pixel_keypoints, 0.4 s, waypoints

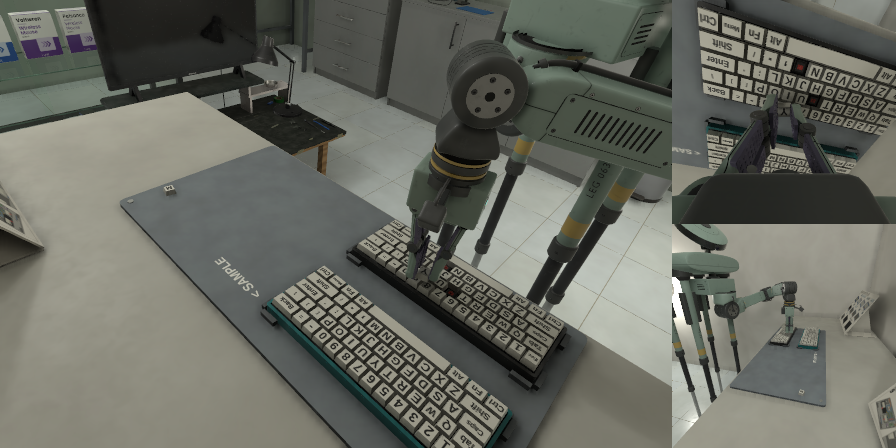R 124 54 546, -9 78 62, 87 37 -34, 15. Camera 440, 8 -78 -62

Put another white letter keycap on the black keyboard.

R648465477610565484630583477
